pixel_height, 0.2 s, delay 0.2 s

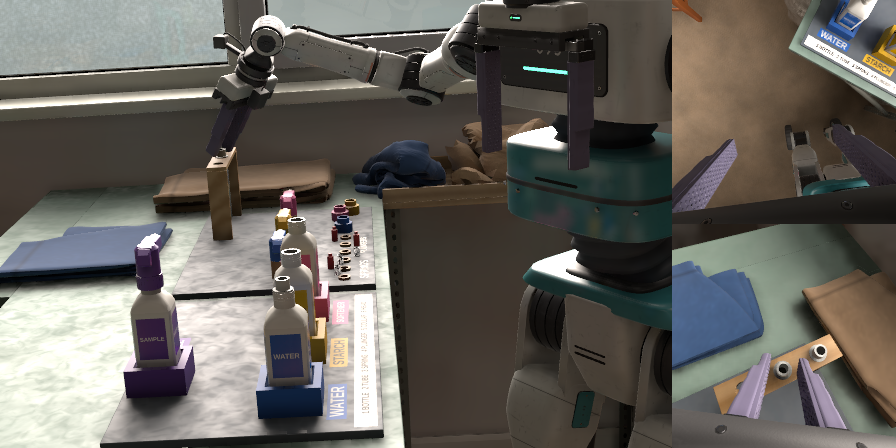R -254 432 2137, -45 84 31, 56 -1 83, 36. L 209 277 1241, 0 100 0, -57 0 82, 128. Base. Camera 610, -2 27 96, 100 6 0

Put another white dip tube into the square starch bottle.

R220145178500500500476 B500500500
